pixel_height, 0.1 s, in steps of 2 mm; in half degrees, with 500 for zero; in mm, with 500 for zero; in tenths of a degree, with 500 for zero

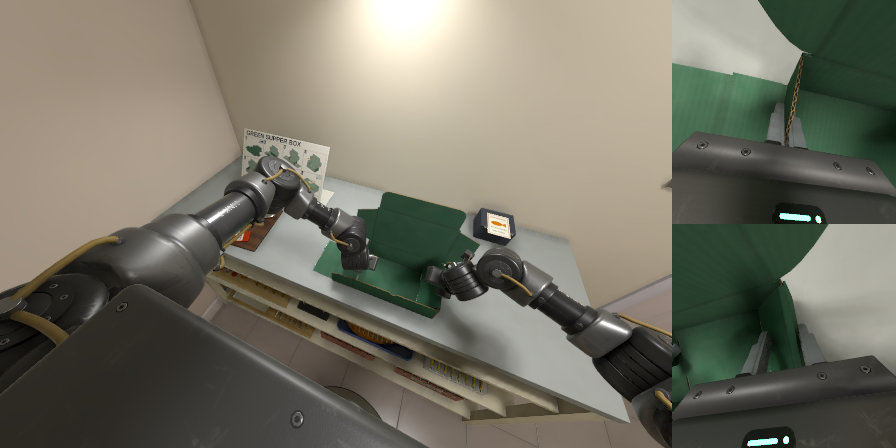R 323 657 351, 11 88 46, 91 9 -40, 38. L 103 696 464, 23 82 52, 92 0 -40, 2. Base. Camera 1574, 0 74 68, 100 0 0

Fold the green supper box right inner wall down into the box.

R434283450495500491499 L363260432497502501498 B500500500
